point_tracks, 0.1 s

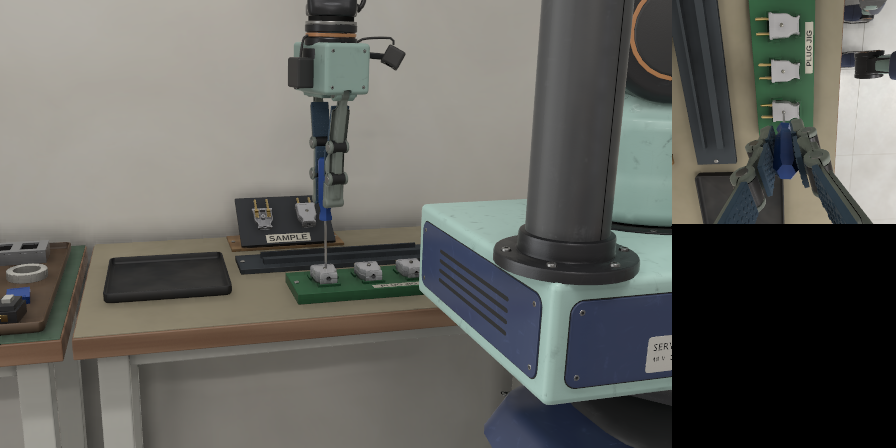R -10 -45 953, -2 97 24, 46 22 -86, 17. Base. Camera 1179, 1 -97 -25
0: (328.9, 93.0, 0.924)
1: (320.6, 185.4, 0.969)
2: (333.7, 190.7, 0.937)
base: (0.000, 0.000, 0.000)

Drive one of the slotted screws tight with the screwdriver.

0: (328.5, 89.9, 0.925)
1: (323.1, 183.7, 0.961)
2: (331.3, 186.3, 0.945)
